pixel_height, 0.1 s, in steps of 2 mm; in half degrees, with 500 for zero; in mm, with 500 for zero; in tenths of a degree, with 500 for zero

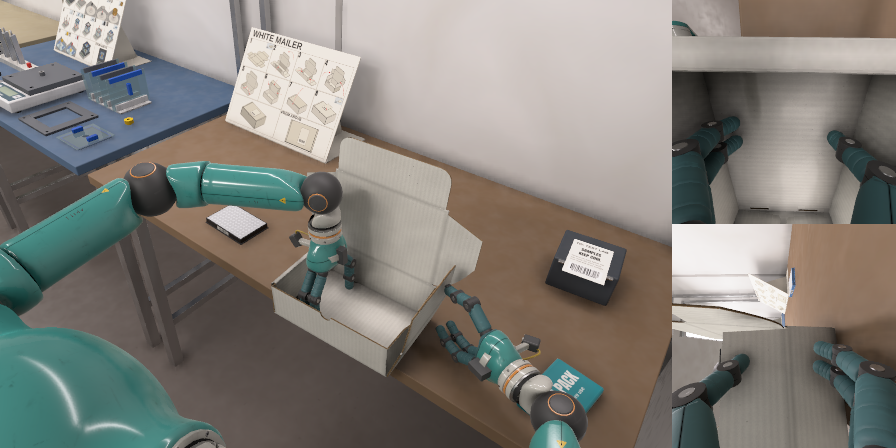R 203 641 594, -46 7 88, 6 100 -5, 70, tips 0 -47 145, 12 40 146, -12 40 146. L 0 707 691, 8 99 -9, 61 2 79, 94, tips 0 57 145, 12 -55 146, -12 -54 146. Base. Camera 1577, 1 60 80, 100 -1 0

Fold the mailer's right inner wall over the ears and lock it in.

R440303469499499500507t500496500i500504500m500504500 L330301431499501501485t500492502i500502501m500499501 B500500500
